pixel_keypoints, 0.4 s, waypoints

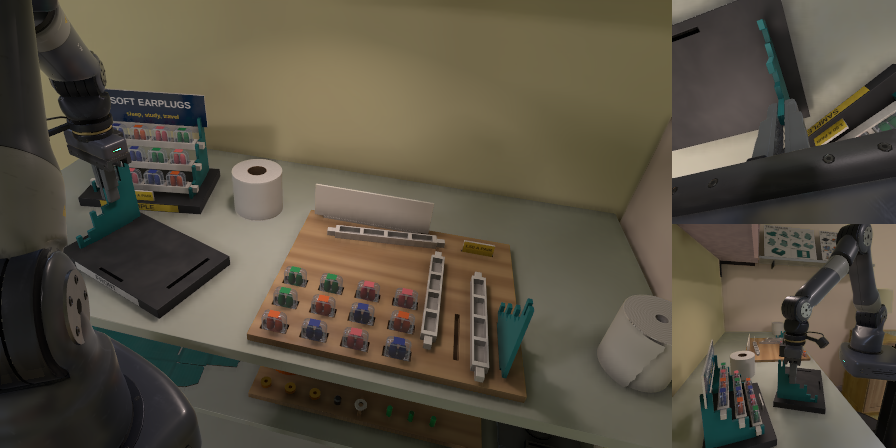R -424 -57 871, -5 82 58, -85 -34 41, 6. Base. Camera 1320, 5 -81 -58

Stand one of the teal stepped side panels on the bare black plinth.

R258366501280457499268450502 B500500500
